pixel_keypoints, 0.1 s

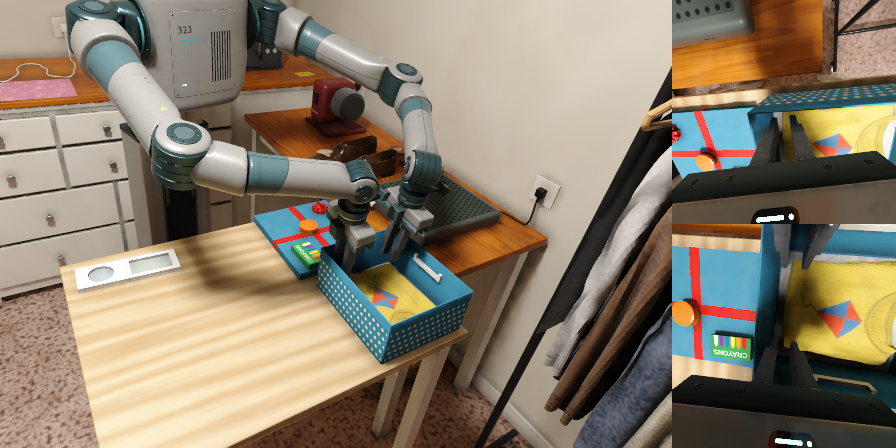R 15 105 1098, -12 73 67, 48 63 -61, 22. L 137 74 1169, -22 76 61, 54 61 -57, 22. Base. Camera 765, 12 -82 -56

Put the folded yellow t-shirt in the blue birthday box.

R513493484502541486513561480 L569471486561538483549519488 B500500500
